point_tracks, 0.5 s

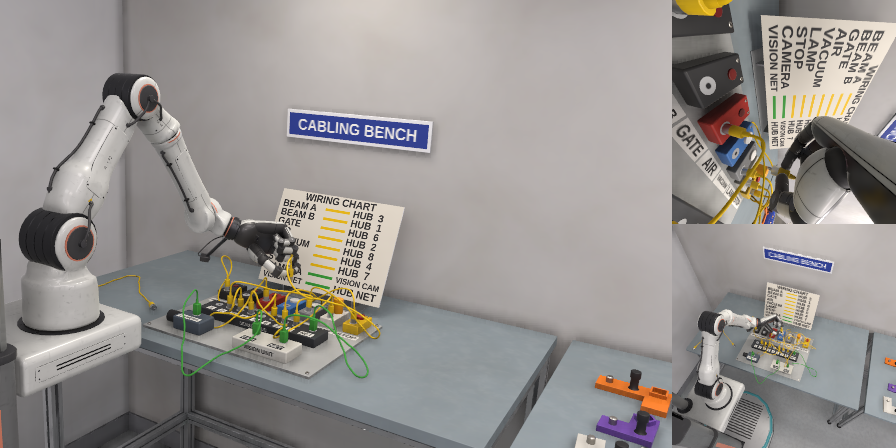R -116 136 1793, 68 63 -38, 58 -14 80, 0, tips 26 51 154, 26 80 156, 9 64 88, -14 62 79, -32 59 71. Base. Camera 671, 6 -97 -22
0: (264.5, 244.5, 1.839)
1: (290.1, 273.6, 1.785)
2: (294.7, 272.1, 1.802)
3: (0.026, 0.051, 0.154)
4: (0.026, 0.080, 0.156)
5: (0.009, 0.064, 0.088)
6: (-0.014, 0.062, 0.079)
7: (-0.032, 0.059, 0.071)
base: (0.000, 0.000, 0.000)

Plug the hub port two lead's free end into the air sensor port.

0: (262.0, 257.7, 1.851)
1: (287.5, 287.0, 1.799)
2: (292.1, 285.4, 1.815)
3: (0.028, 0.060, 0.150)
4: (0.027, 0.070, 0.152)
5: (0.009, 0.064, 0.089)
6: (-0.014, 0.062, 0.078)
7: (-0.031, 0.059, 0.071)
